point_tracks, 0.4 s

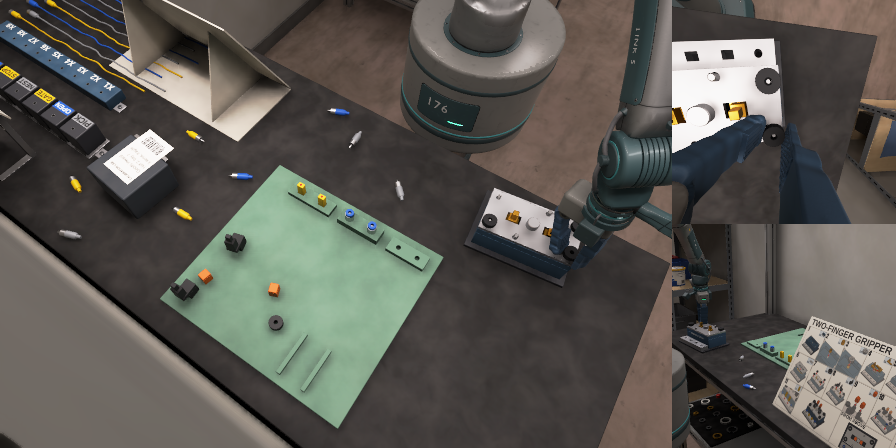R 411 58 795, 10 57 82, 66 58 -48, 24. Base. Camera 810, -1 -49 -87
0: (602.0, 216.1, 0.697)
1: (564.7, 249.3, 0.806)
2: (588.2, 265.1, 0.785)
base: (0.000, 0.000, 0.000)

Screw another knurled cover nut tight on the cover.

0: (604.7, 214.4, 0.698)
1: (570.7, 253.3, 0.800)
2: (572.3, 263.0, 0.788)
